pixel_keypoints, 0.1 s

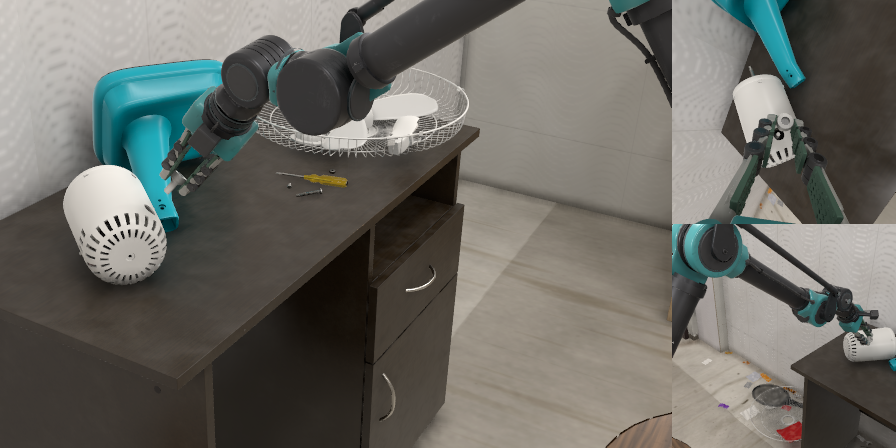R -222 -70 1336, -51 46 73, 75 66 11, 22. Camera 712, 3 -89 -46

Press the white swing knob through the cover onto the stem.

R373369501334428501345442500
